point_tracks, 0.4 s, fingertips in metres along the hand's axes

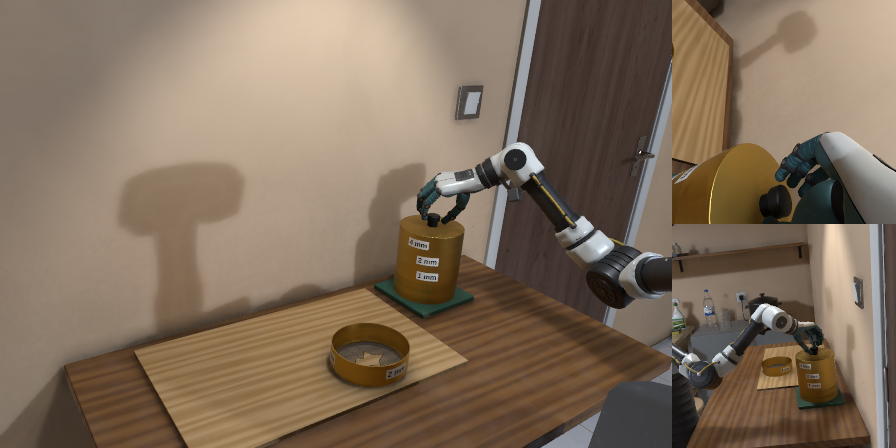R 231 -18 1313, -34 71 62, -94 -26 -22, 37, tips 15 21 124, 22 72 125, 4 74 125, -13 69 122, -28 71 110. Base. Camera 654, 6 -93 -36
0: (458.8, 176.2, 1.238)
1: (445.2, 218.5, 1.319)
2: (423.0, 212.1, 1.306)
3 thumb: (0.015, 0.021, 0.124)
4 index: (0.022, 0.072, 0.125)
5 middle: (0.004, 0.074, 0.125)
6 ring: (-0.013, 0.069, 0.122)
7 little: (-0.028, 0.071, 0.110)
base: (0.000, 0.000, 0.000)

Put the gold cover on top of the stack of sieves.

0: (475.0, 157.7, 1.191)
1: (471.0, 206.0, 1.279)
2: (425.6, 192.5, 1.253)
3 thumb: (0.016, -0.010, 0.123)
4 index: (0.021, 0.103, 0.124)
5 middle: (0.004, 0.105, 0.125)
6 ring: (-0.013, 0.103, 0.123)
7 little: (-0.028, 0.103, 0.103)
